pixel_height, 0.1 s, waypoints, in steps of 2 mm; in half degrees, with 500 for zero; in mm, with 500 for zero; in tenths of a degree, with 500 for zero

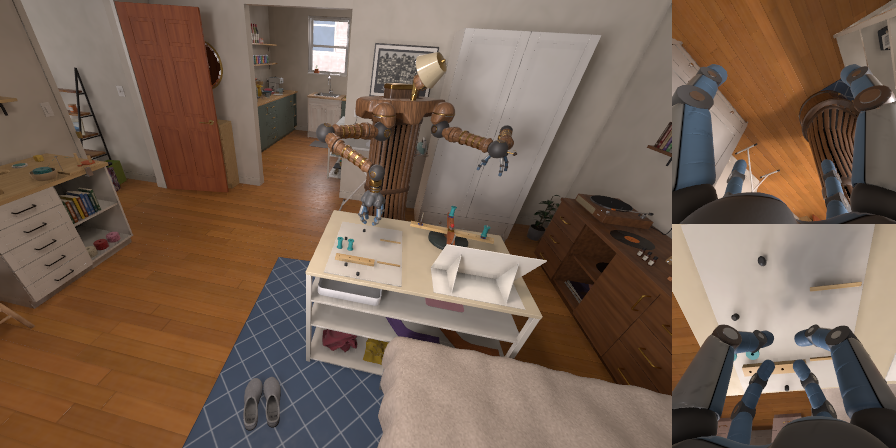R 242 806 1356, 1 100 0, 46 0 -89, 48, tips 0 -34 179, 34 0 179, 0 34 179, -34 0 179. L 1243 710 2050, 0 100 0, 6 0 -100, 195, tips 0 110 179, 110 0 179, 0 -110 179, -110 0 179. Base. Camera 1790, 3 53 85, 100 -6 0

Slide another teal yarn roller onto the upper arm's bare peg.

R358223484499506500499t500500500i500500500m500500500r500500500 L491168540 B500500500
